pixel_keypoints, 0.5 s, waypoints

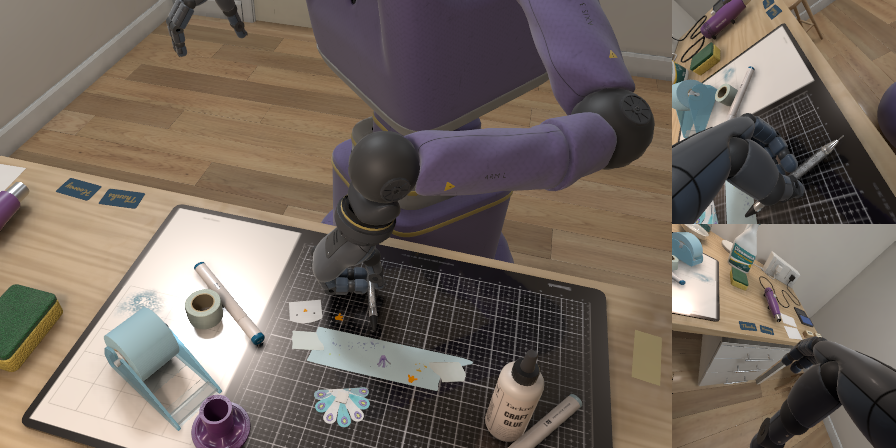R -198 -294 939, 0 72 69, -88 33 -34, 83, tips 17 -11 104, 26 92 107, 7 92 107. L 28 75 743, 40 65 65, 92 -30 -26, 2, tips 16 -17 107, 26 -34 95, 7 -34 95. Camera 1338, 0 -72 -69

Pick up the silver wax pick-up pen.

R362122501405211500343232500 L451432486488547483475547484t502474494i500500501m500502500
